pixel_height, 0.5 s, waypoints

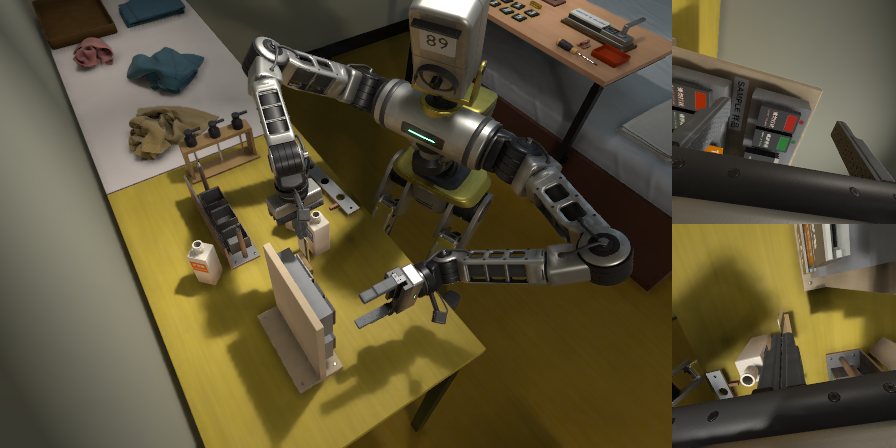R -80 788 592, 8 99 -10, -84 1 -54, 0. L 54 782 393, -87 -1 -50, 4 -100 -4, 110. Base. Camera 995, 0 79 62, 100 0 0

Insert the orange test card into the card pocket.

R305227302500500500501 L389326215496497496500 B500500500
